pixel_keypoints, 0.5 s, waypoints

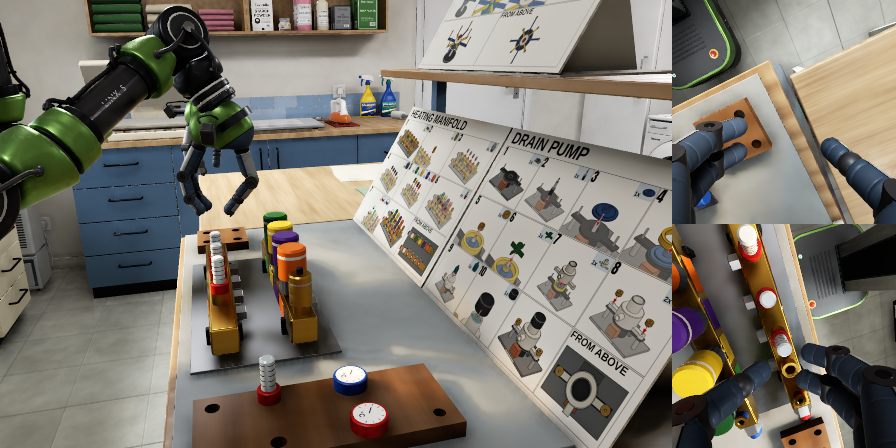R -178 -29 800, -12 95 27, -99 -11 -8, 21, tips 0 -19 145, 12 22 147, -12 17 145. L -281 -130 1164, 2 95 30, 28 -29 91, 60, tips 0 39 145, 12 -38 147, -12 -38 147. Base. Camera 377, -2 -95 -30

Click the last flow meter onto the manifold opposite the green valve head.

R406401232428556239390548261t500497500i500500500m500505501 L366326499381403502361415497t500500500i500500500m500500500 B500500500
